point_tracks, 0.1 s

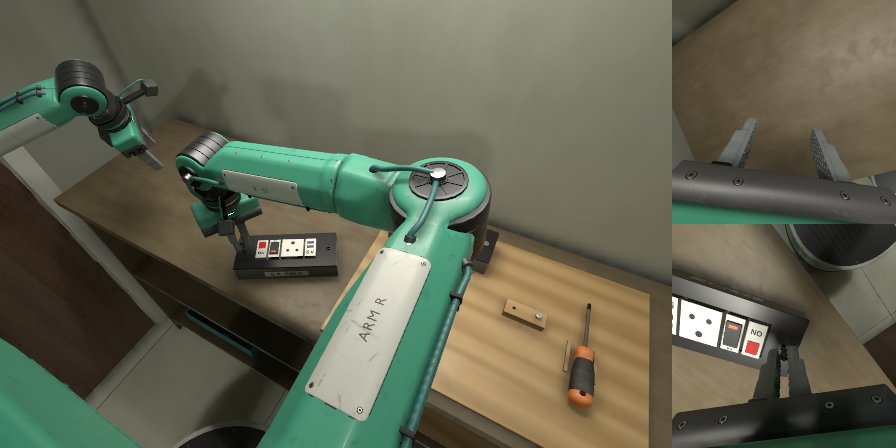R -192 36 721, 6 65 76, -87 40 -28, 10. L -418 -161 812, 11 36 93, 44 82 -37, 61. Base. Camera 635, -4 -65 -76
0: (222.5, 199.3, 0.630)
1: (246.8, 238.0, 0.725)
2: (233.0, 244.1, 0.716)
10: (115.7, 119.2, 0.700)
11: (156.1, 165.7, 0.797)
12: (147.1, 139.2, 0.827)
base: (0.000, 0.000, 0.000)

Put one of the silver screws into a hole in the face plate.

0: (223.9, 202.1, 0.636)
1: (245.6, 241.0, 0.729)
2: (236.3, 245.2, 0.724)
10: (115.6, 119.2, 0.700)
11: (156.1, 165.7, 0.797)
12: (147.0, 139.2, 0.827)
